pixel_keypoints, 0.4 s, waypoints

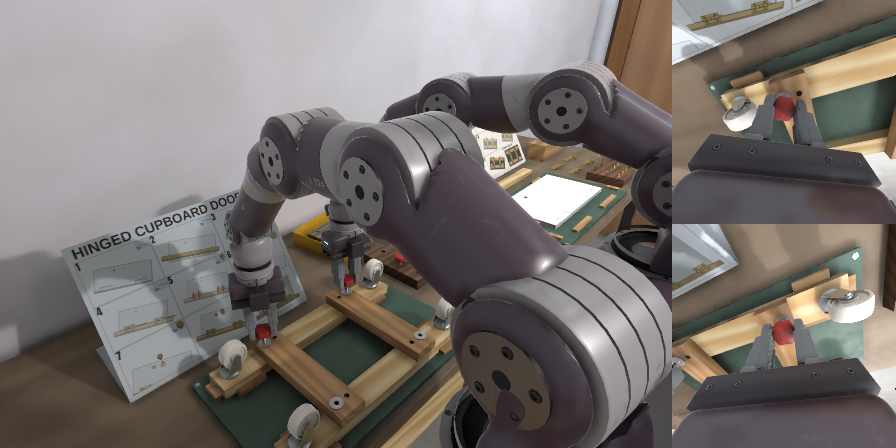R 23 120 957, 2 88 47, 84 -27 46, 29. L -139 198 821, 2 88 47, 97 -14 22, 29. Base. Camera 636, -3 -88 -47

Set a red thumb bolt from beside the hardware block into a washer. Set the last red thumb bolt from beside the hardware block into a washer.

R509517506505588515513584498 L420585508432661503422663513 B500500500
